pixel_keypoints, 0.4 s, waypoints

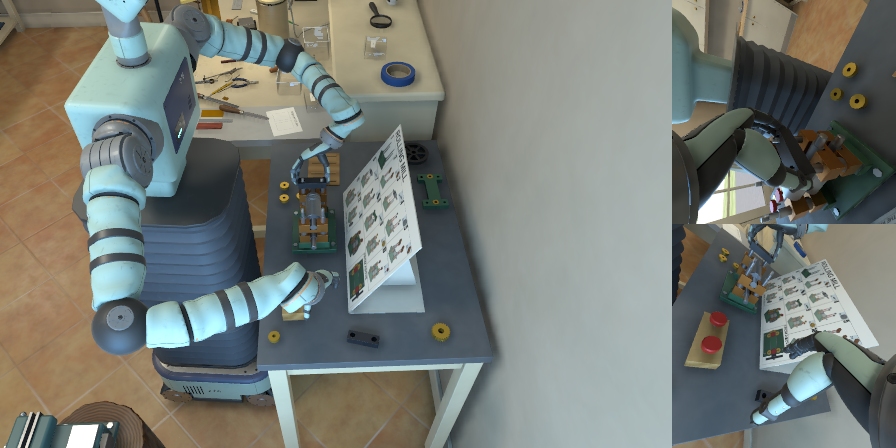R -35 164 1109, 0 66 75, 54 -63 55, 81, tips 13 -10 103, 18 88 105, 3 89 105. L -63 -119 1383, 2 92 40, 100 -3 1, 70, tips 13 1 104, 18 -82 105, 3 -82 105. Base. Camera 1113, 0 -66 -75

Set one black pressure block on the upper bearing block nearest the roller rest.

R481561500t500500500i500501500m500500500 L474371503489435503462436503t501470498i499521501m500510500
